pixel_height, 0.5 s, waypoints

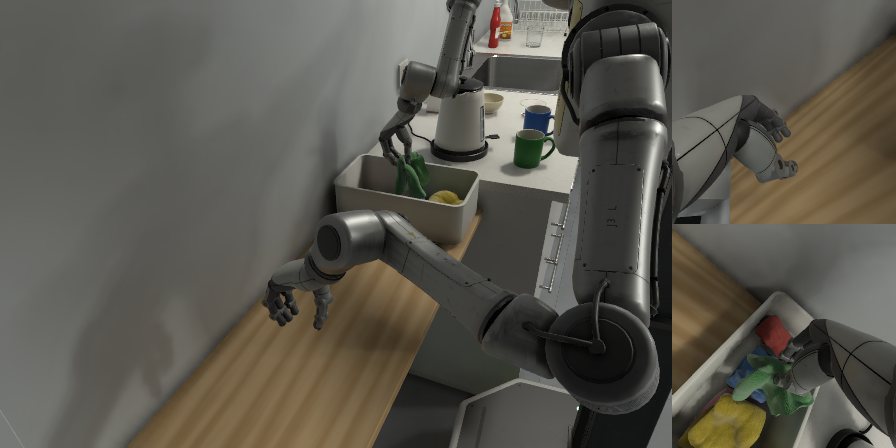R 147 643 1307, 32 94 -13, -87 34 36, 6, tips 17 40 134, 24 62 135, 6 63 134, -12 60 131. L -93 615 671, 0 100 0, 86 0 -50, 40, tips 14 -23 134, 25 -78 136, 7 -79 135, -11 -79 131. Camera 818, -3 54 84, 100 6 0

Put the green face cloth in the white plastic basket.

R410168156494500483494t502520493i498491497m500496498r500500500 L303315203500500500501t500500500i500500500m500500500r500500500
